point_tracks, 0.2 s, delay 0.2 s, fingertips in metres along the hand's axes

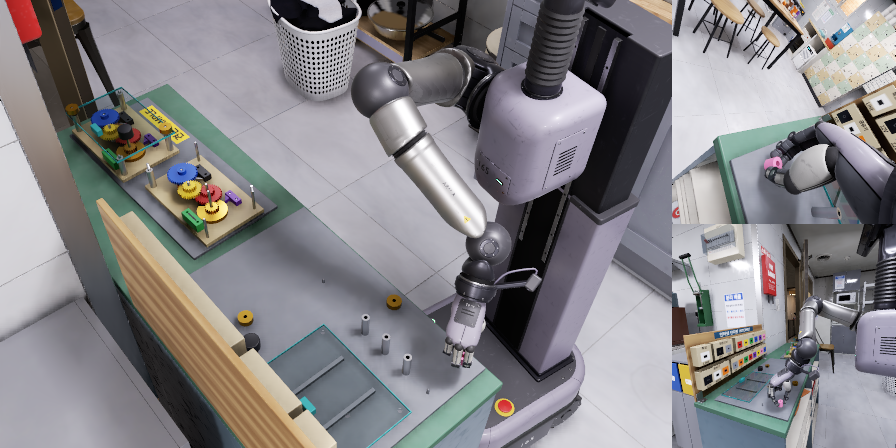R 211 219 1163, 0 68 74, -39 68 -62, 9, tips 13 27 104, 20 48 105, 6 48 106, -8 34 52. Base. Camera 1054, 0 -68 -74
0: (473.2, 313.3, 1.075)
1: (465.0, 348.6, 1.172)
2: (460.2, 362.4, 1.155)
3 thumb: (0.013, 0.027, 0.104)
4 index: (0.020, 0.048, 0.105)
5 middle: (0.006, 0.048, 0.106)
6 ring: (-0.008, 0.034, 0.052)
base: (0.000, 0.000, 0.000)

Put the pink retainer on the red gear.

0: (441.1, 263.7, 1.056)
1: (434.6, 305.8, 1.151)
2: (430.9, 315.0, 1.138)
3 thumb: (0.013, 0.033, 0.102)
4 index: (0.020, 0.045, 0.104)
5 middle: (0.005, 0.044, 0.104)
6 ring: (-0.008, 0.034, 0.049)
